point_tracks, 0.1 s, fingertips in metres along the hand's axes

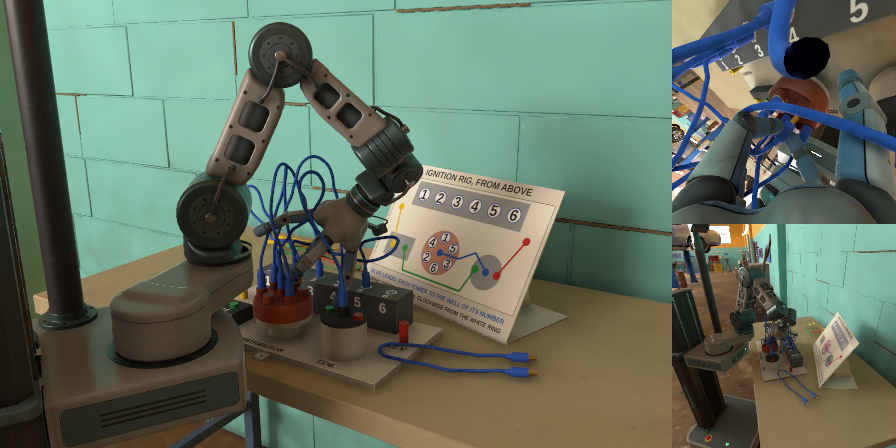R -66 77 1207, -65 67 35, -17 31 -93, 9, tips 0 -14 157, 97 0 156, 0 15 157, -97 0 155. Base. Camera 529, -2 -96 -27
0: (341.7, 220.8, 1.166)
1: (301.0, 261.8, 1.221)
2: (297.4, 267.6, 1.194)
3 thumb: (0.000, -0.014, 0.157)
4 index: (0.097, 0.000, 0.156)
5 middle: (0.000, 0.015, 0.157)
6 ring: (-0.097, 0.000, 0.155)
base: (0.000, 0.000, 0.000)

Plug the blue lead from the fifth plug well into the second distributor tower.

0: (341.2, 226.0, 1.170)
1: (300.0, 268.1, 1.220)
2: (297.6, 272.1, 1.201)
3 thumb: (0.000, 0.005, 0.146)
5 middle: (0.000, -0.014, 0.139)
6 ring: (-0.098, 0.000, 0.155)
